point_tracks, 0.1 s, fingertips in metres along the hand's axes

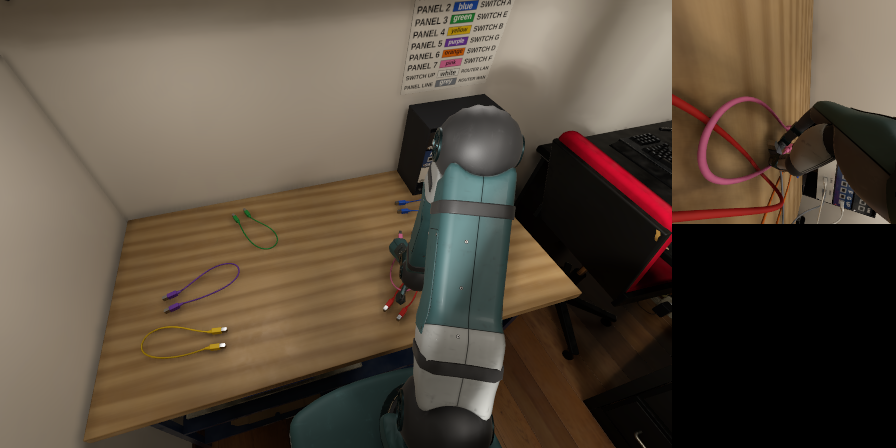R 219 93 912, 55 22 80, -55 -63 55, 2, tips 15 34 125, 16 58 127, 7 43 74. Base. Head -15 49. Camera 1562, 0 -66 -75
0: (394.0, 248.5, 0.816)
1: (413.4, 257.7, 0.906)
2: (408.2, 252.5, 0.918)
3 thumb: (0.015, 0.034, 0.125)
4 index: (0.016, 0.058, 0.127)
5 middle: (0.007, 0.043, 0.074)
base: (0.000, 0.000, 0.000)
head: (-0.259, 0.850)

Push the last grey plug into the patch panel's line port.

0: (394.3, 248.6, 0.816)
1: (413.2, 257.5, 0.907)
2: (408.5, 252.8, 0.918)
3 thumb: (0.015, 0.040, 0.124)
4 index: (0.016, 0.051, 0.125)
5 middle: (0.007, 0.043, 0.071)
